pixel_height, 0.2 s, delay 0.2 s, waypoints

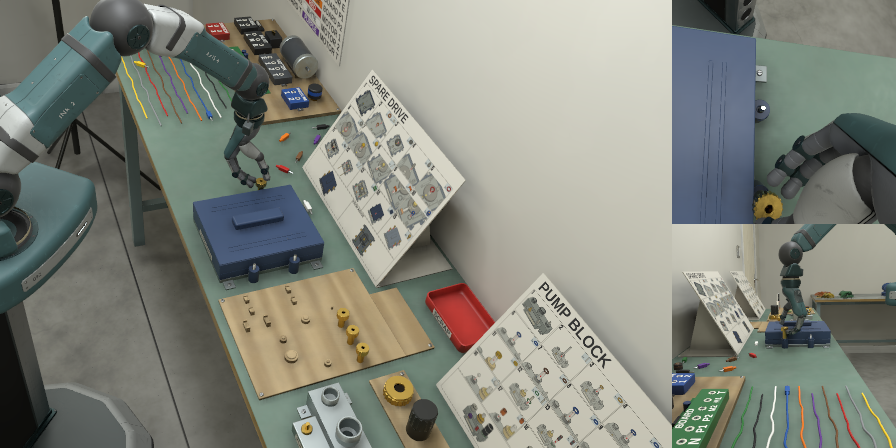R -48 1035 1276, 57 80 -18, -76 60 25, 28, tips 15 25 125, 24 68 126, 6 68 125. Base. Camera 1109, 8 67 74, 99 -12 0

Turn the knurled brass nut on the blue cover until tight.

R260181063500500500501t500500500i500500500m499500500 B500500500
